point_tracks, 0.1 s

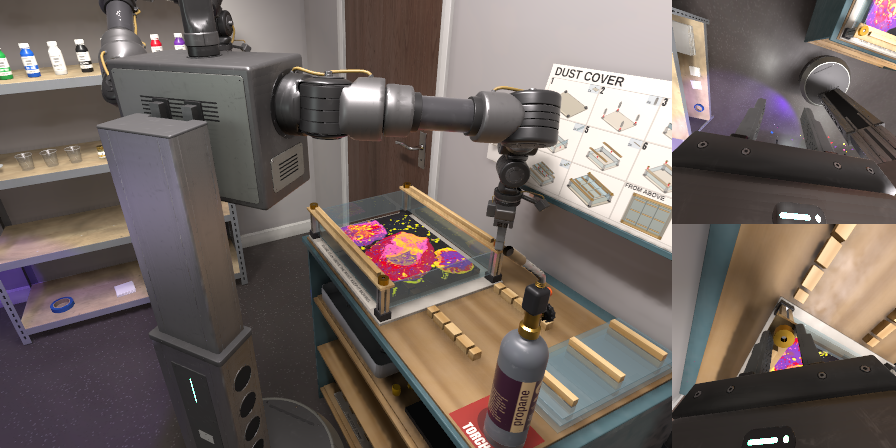R 445 48 1160, 3 88 48, -38 46 -80, 33. L -344 -411 1366, 3 88 48, 45 42 -79, 50. Base. Camera 1588, -3 -88 -48
0: (505.9, 200.8, 1.102)
1: (499.5, 235.9, 1.181)
2: (498.1, 245.5, 1.139)
10: (221.3, 54.5, 1.308)
11: (230.1, 96.5, 1.338)
12: (224.7, 92.6, 1.394)
base: (0.000, 0.000, 0.000)

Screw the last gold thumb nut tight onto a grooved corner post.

0: (505.7, 200.6, 1.102)
1: (498.8, 237.1, 1.175)
2: (498.4, 243.9, 1.145)
10: (221.3, 54.4, 1.308)
11: (230.1, 96.4, 1.338)
12: (224.7, 92.5, 1.393)
